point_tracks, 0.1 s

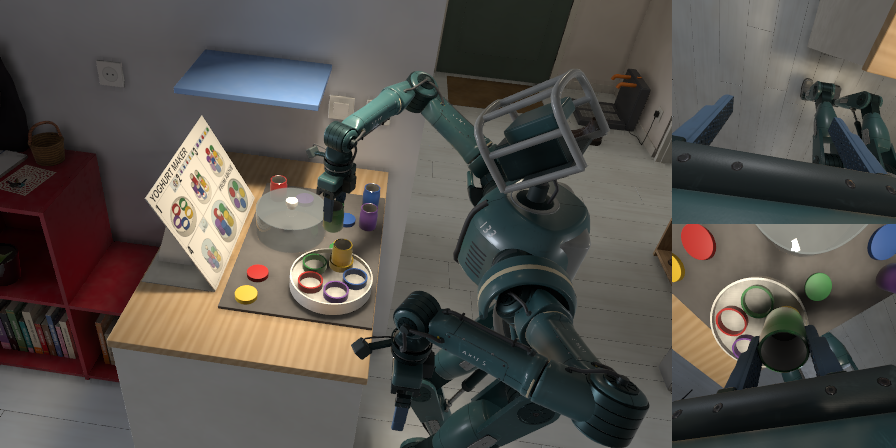R -5 -32 1475, -7 79 61, 49 -50 71, 48. L 115 311 1077, -7 79 60, 12 -59 80, 110. Base. Camera 1065, 7 -79 -60
0: (336.6, 169.2, 1.403)
1: (326.2, 216.9, 1.451)
2: (339.6, 203.7, 1.500)
10: (408.3, 350.6, 1.004)
11: (399.8, 366.5, 1.128)
12: (396.9, 425.7, 1.025)
base: (0.000, 0.000, 0.000)

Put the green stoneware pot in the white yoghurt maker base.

0: (322.7, 177.7, 1.385)
1: (313.0, 224.6, 1.437)
2: (325.8, 213.5, 1.478)
10: (408.2, 350.7, 1.004)
11: (399.8, 366.6, 1.128)
12: (396.9, 425.8, 1.025)
